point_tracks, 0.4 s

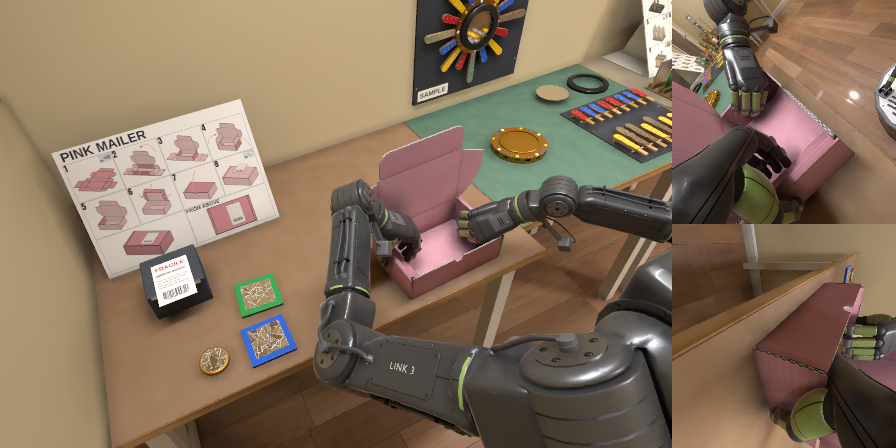R 313 8 1056, -19 -4 98, -84 53 -14, 4, tips 15 37 124, 19 56 126, 3 54 125, -13 51 121, -27 51 109. L 130 74 977, -2 66 75, -94 24 -24, 37, tips 16 -20 124, 21 -71 125, 4 -73 125, -12 -70 121, -27 -72 109. Base. Camera 786, -8 -71 -70
0: (497.6, 229.2, 0.938)
1: (473.8, 223.6, 1.057)
2: (465.7, 229.0, 1.054)
3: (0.015, 0.037, 0.124)
4: (0.019, 0.056, 0.126)
5: (0.003, 0.054, 0.125)
6: (-0.013, 0.051, 0.121)
7: (-0.027, 0.051, 0.109)
10: (402.9, 219.9, 0.887)
11: (383.5, 260.6, 0.970)
12: (407.4, 253.8, 0.984)
13: (0.016, -0.020, 0.124)
14: (0.021, -0.071, 0.125)
15: (0.004, -0.073, 0.125)
16: (-0.012, -0.070, 0.121)
17: (-0.027, -0.072, 0.109)
base: (0.000, 0.000, 0.000)

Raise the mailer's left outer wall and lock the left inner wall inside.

0: (498.8, 235.1, 0.947)
1: (474.0, 228.0, 1.066)
2: (467.2, 232.6, 1.063)
3: (0.018, 0.063, 0.113)
4: (0.020, 0.041, 0.120)
5: (0.005, 0.048, 0.122)
6: (-0.012, 0.048, 0.120)
7: (-0.027, 0.052, 0.109)
10: (400.6, 226.6, 0.896)
11: (388.3, 263.4, 0.985)
12: (396.7, 261.0, 0.990)
13: (0.017, -0.050, 0.116)
14: (0.020, -0.051, 0.120)
15: (0.004, -0.059, 0.122)
16: (-0.012, -0.062, 0.121)
17: (-0.027, -0.064, 0.109)
